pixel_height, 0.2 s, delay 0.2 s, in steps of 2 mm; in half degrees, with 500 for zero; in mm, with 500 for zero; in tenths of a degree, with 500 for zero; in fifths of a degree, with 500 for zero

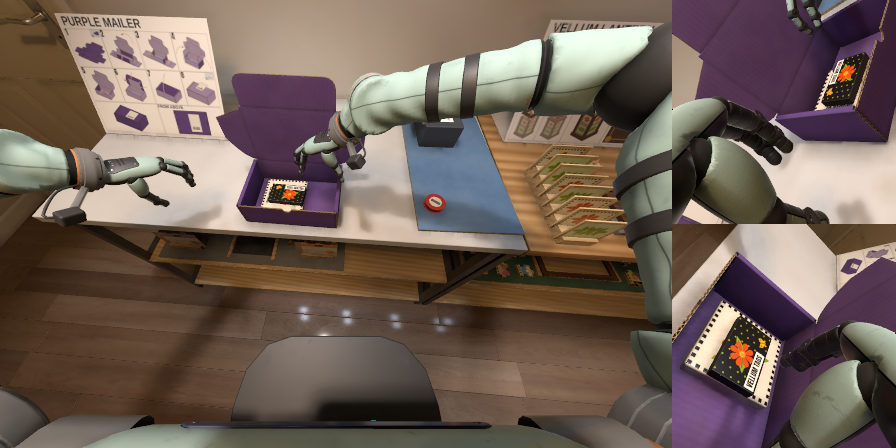R -38 380 358, -1 100 0, -94 -1 34, 81, tips 12 -13 102, 18 83 106, 3 91 105. L -326 363 290, 12 98 13, -68 18 -71, 50, tips 12 -8 105, 18 -70 105, 4 -70 105. Base. Head 0 49. Camera 1296, 0 86 51, 100 0 0

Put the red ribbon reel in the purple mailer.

R361173459499529499491t501516504i500495501m500493501 L176191467500500500499t500499500i500500500m500500500 B500500500
